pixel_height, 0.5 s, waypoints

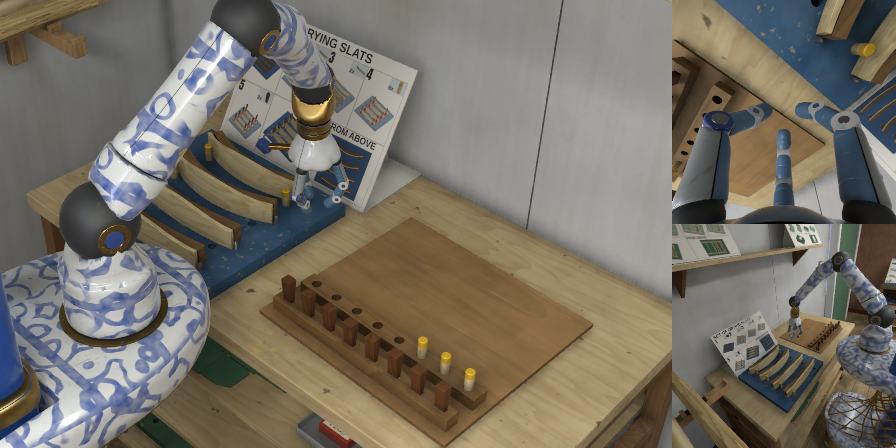R -20 1113 1547, 2 100 3, 57 -4 82, 32, tips 0 -24 146, 21 12 147, -21 12 147. Base. Camera 1240, 1 60 80, 100 -2 0

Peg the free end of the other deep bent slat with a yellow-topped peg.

R371261127498538501501t500500500i500500500m500500500 B500500500
